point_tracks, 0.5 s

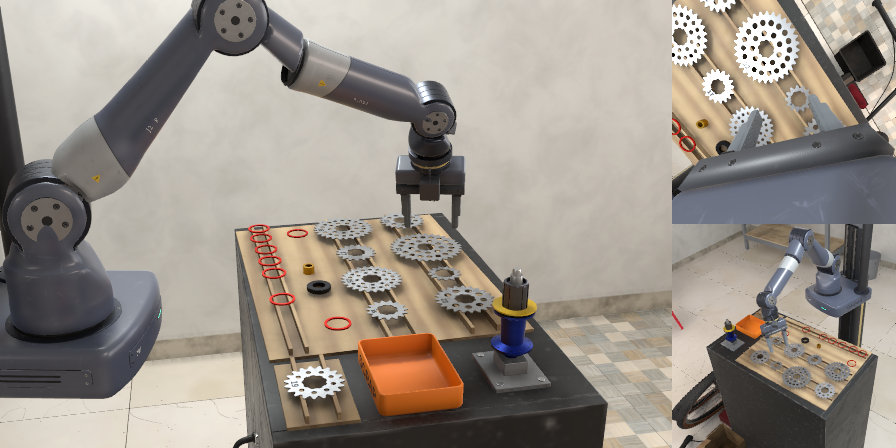R 163 -8 1409, 9 75 65, 99 2 -15, 69. Base. Camera 624, -1 -93 -36
0: (429.5, 162.2, 1.330)
1: (404.3, 217.8, 1.416)
2: (456.5, 218.8, 1.402)
base: (0.000, 0.000, 0.000)

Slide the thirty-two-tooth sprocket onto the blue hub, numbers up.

0: (399.3, 166.9, 1.439)
1: (381.9, 210.9, 1.540)
2: (428.9, 215.0, 1.516)
